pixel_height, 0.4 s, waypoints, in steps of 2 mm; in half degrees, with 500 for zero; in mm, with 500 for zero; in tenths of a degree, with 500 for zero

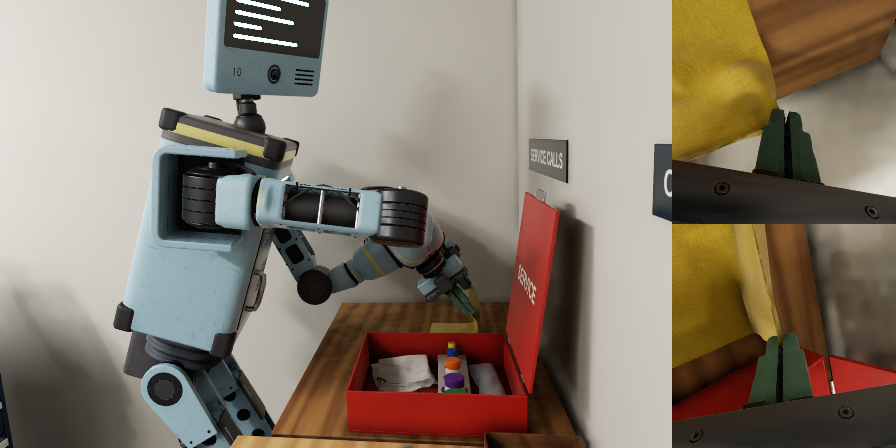R 284 407 1178, 59 80 -6, 79 -59 -16, 2. L 328 405 1386, 63 77 6, 49 -46 74, 3. Base. Camera 1285, -1 16 99, 100 6 0

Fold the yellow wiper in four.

R454320424502500516499 L453293425499500516502 B500500500
